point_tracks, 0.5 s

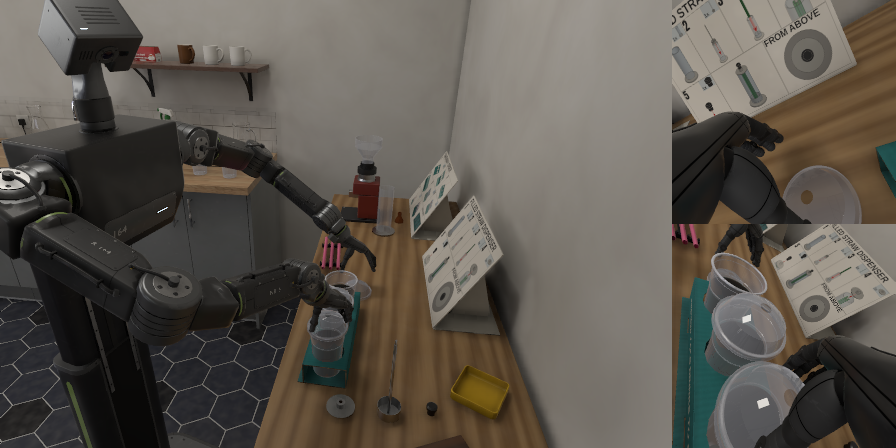R -18 233 1023, -6 88 47, 78 -25 57, 77, tips 12 -8 104, 18 81 105, 3 82 105, -11 75 102, -23 76 91. L 70 145 1353, 1 96 27, -99 5 -14, 81, tips 12 12 102, 18 -90 104, 3 -91 105, -11 -91 102, -23 -89 85. Base. Camera 808, 2 -90 -43
0: (330.4, 278.9, 0.966)
1: (311.2, 327.1, 0.995)
2: (342.9, 311.9, 1.050)
3: (0.012, -0.008, 0.104)
4: (0.018, 0.081, 0.105)
5: (0.003, 0.082, 0.105)
6: (-0.011, 0.075, 0.102)
7: (-0.023, 0.076, 0.091)
10: (357.3, 232.6, 1.320)
11: (341.5, 269.4, 1.346)
12: (372.3, 267.5, 1.360)
13: (0.012, 0.012, 0.102)
14: (0.018, -0.090, 0.104)
15: (0.003, -0.091, 0.105)
16: (-0.011, -0.091, 0.102)
17: (-0.023, -0.089, 0.085)
base: (0.000, 0.000, 0.000)

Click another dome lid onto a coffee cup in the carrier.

0: (329.7, 282.2, 0.970)
1: (312.6, 329.0, 1.002)
2: (339.6, 316.2, 1.050)
3: (0.012, 0.002, 0.106)
4: (0.018, 0.074, 0.106)
5: (0.003, 0.078, 0.105)
6: (-0.011, 0.074, 0.102)
10: (357.6, 232.8, 1.320)
11: (341.7, 269.5, 1.346)
12: (372.6, 267.6, 1.360)
13: (0.013, 0.013, 0.103)
14: (0.018, -0.091, 0.104)
17: (-0.024, -0.089, 0.085)
